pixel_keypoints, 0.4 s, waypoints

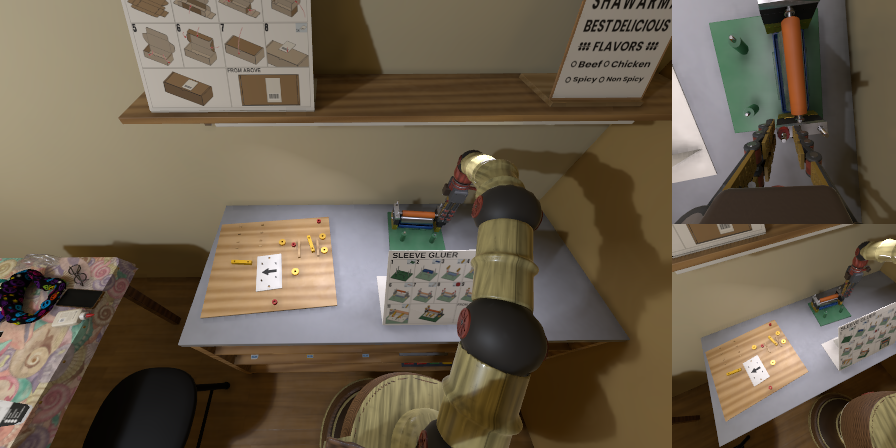R 455 -38 1054, 0 61 80, 16 -79 60, 28. Base. Camera 932, 0 -61 -79

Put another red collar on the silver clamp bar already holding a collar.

R618443454608483454607466462 B500500500
